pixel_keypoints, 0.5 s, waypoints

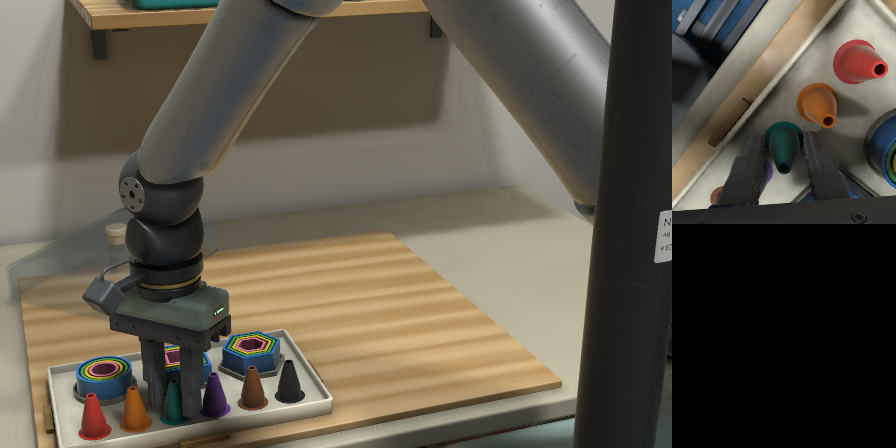R -161 174 965, 0 94 34, -90 -14 40, 30. Base. Camera 537, 0 -94 -35

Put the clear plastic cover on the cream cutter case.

R312484512352647526304635523
